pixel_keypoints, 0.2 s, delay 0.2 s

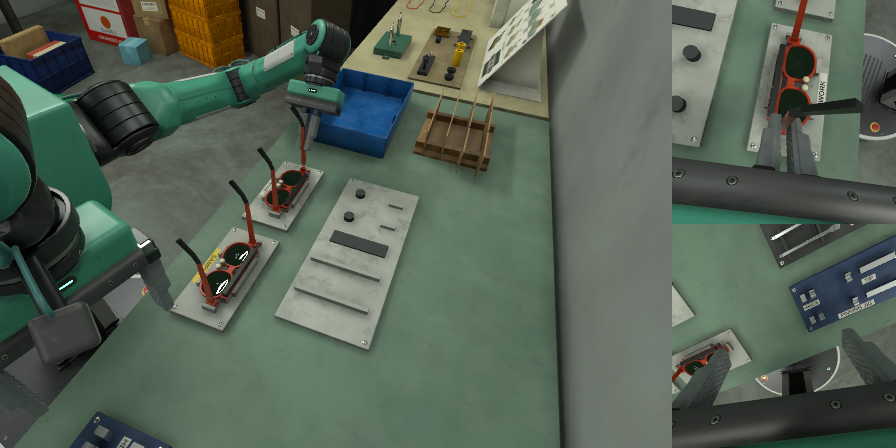R -203 104 337, -5 69 72, -58 56 -59, 110. L -67 -168 819, -24 96 16, -94 -27 21, 7. Base. Camera 1343, 5 -69 -72

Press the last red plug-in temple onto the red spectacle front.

R197546501 L480299507463383506472386508 B500500500
